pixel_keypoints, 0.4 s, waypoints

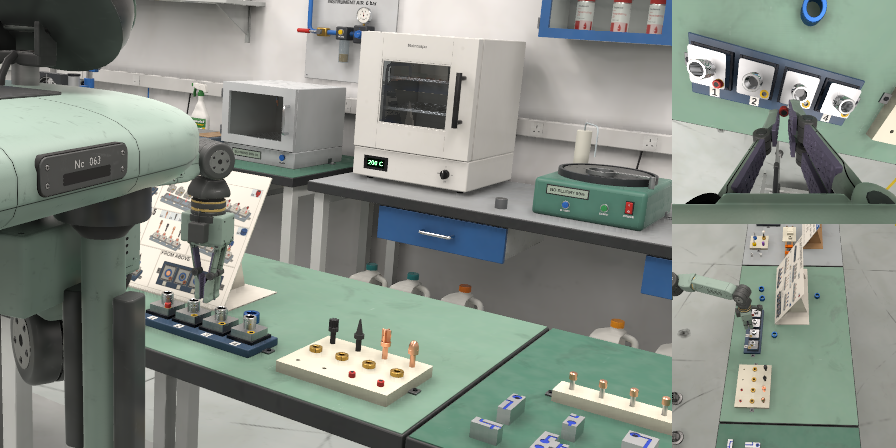R -241 122 1605, -6 97 22, 94 13 -30, 11. Base. Camera 584, 7 -97 -22

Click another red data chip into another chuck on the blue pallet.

R360517514352608513362611515 B501500500
